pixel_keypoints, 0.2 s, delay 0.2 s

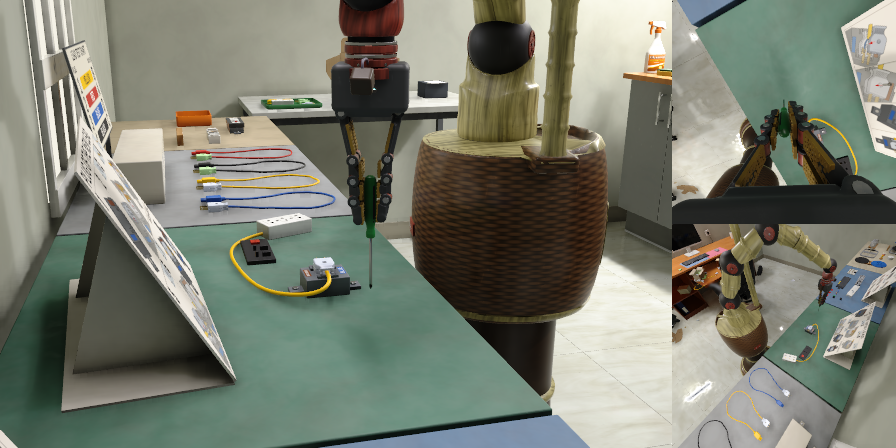R 44 -23 920, 1 96 29, -99 -3 12, 14. Base. Camera 419, -1 -96 -29

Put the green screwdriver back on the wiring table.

R572358395581512402558513394 B500500500
